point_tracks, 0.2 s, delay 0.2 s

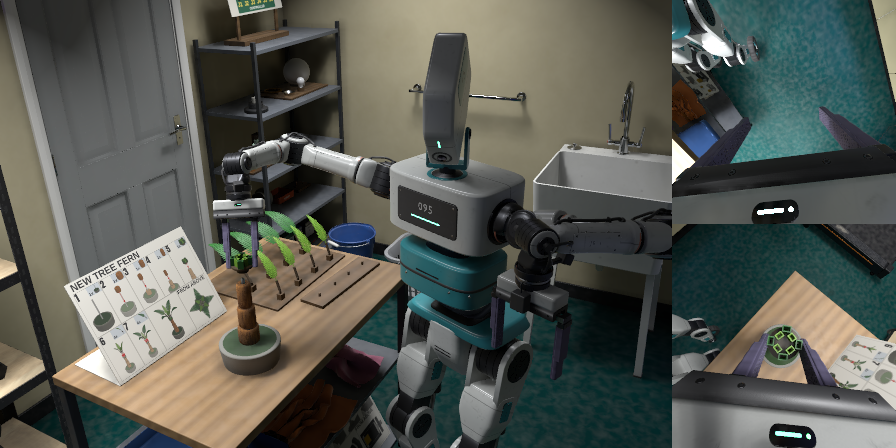R -244 102 1679, 5 100 -1, -100 5 -1, 56. L 376 262 1282, 4 91 41, 63 29 -72, 128. Base. Camera 1069, -4 -91 -41
0: (238.8, 216.3, 1.681)
1: (255.8, 261.6, 1.679)
2: (226.5, 263.1, 1.679)
10: (529.4, 302.8, 1.233)
11: (557.3, 371.9, 1.229)
12: (494.5, 339.0, 1.335)
base: (0.000, 0.000, 0.000)

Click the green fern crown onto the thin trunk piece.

0: (238.9, 219.1, 1.681)
1: (253.0, 264.7, 1.679)
2: (227.8, 265.6, 1.681)
10: (529.4, 302.6, 1.233)
11: (557.3, 371.6, 1.229)
12: (494.4, 338.8, 1.335)
